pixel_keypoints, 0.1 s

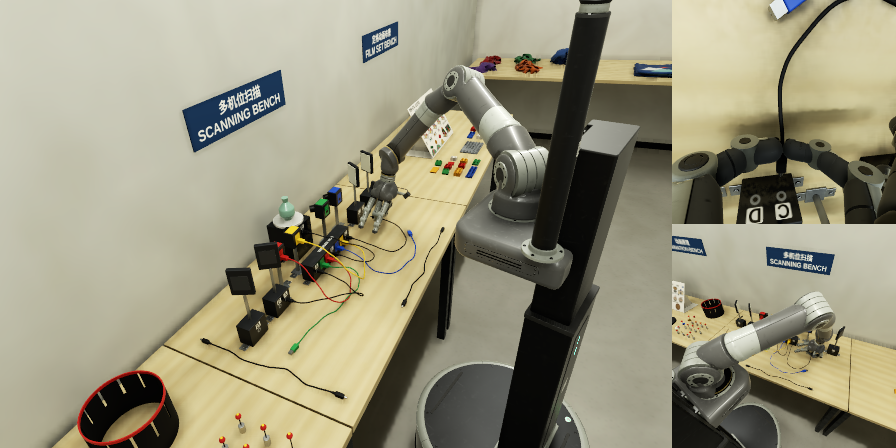R 182 -20 1752, -12 88 46, -50 35 -79, 0, tips 0 -14 158, 30 116 163, 0 9 160, -30 117 164. Base. Camera 956, -8 -85 -52

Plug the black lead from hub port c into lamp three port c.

R547452501543490501541493501t500503498i500500500m500495497r500500500
